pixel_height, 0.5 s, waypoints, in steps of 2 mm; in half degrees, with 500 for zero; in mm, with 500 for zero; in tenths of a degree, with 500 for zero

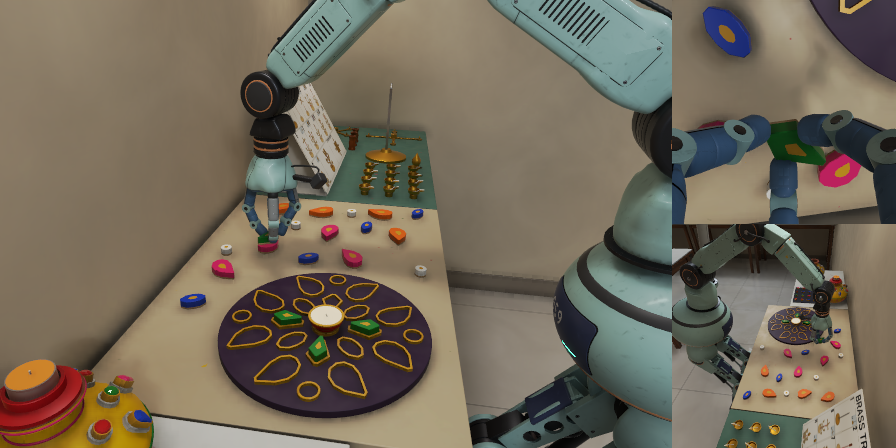R -107 374 756, -2 100 0, -77 -1 -64, 20, tips 0 -18 146, 16 9 146, -16 9 146. Base. Camera 1209, 1 43 91, 100 -3 0

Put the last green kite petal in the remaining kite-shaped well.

R319263414500448498486t500509496i488493493m512493494 B500500500
